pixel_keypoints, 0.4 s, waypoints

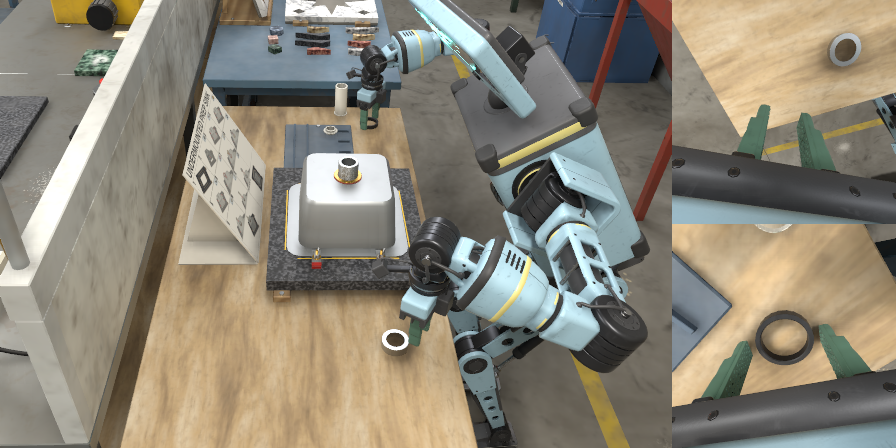R 108 -335 2083, -2 77 64, 47 -55 69, 74. L 151 194 1169, -4 77 63, 50 -54 68, 31. Base. Camera 1076, 3 -77 -63

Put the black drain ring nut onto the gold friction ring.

R535295501526355501539335501 L590588500 B500500500
